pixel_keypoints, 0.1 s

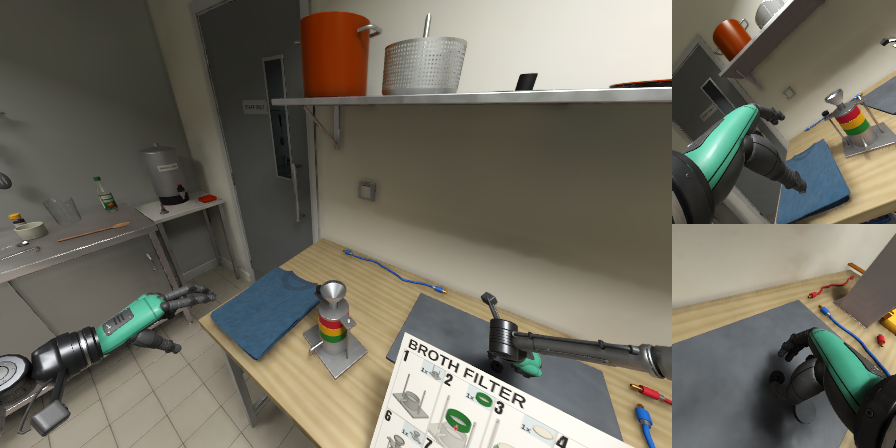R 464 369 622, 2 67 74, 100 5 -7, 42, tips 15 18 124, 24 76 126, 7 76 126, -10 40 66, -22 39 59. L -302 204 470, 41 41 81, -46 86 -21, 96, tips 15 12 123, 24 -105 124, 6 -106 125, -10 -40 66, -21 -39 60. Base. Camera 683, 0 -89 -46

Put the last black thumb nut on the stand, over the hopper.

R689683509650699508677702507t500500500i500500500m500500500l500500500 L290637500t500500500i499500500m500500500r500500500l500500500 B500500500
